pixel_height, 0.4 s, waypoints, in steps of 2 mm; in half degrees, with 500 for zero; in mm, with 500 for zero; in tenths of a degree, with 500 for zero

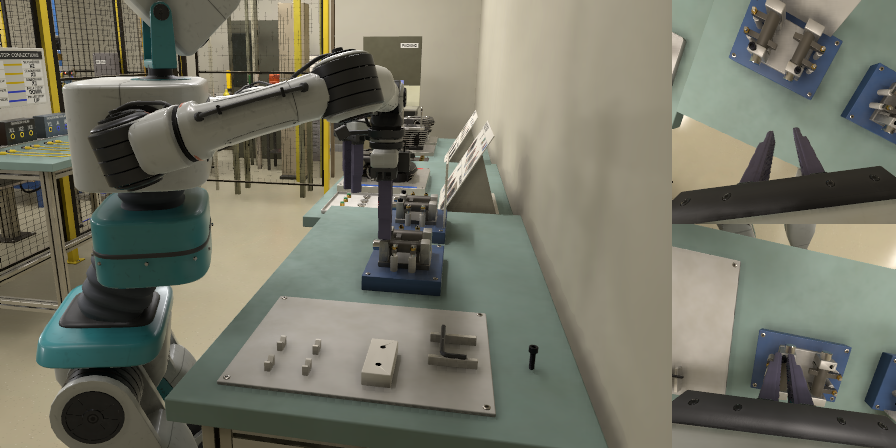R 97 331 1089, 1 100 0, 15 0 99, 11. L 41 307 1396, 0 100 0, 40 0 -92, 34. Base. Camera 1282, 0 28 96, 100 0 0

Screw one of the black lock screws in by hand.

R383231475501605500489 L351185488 B500500500
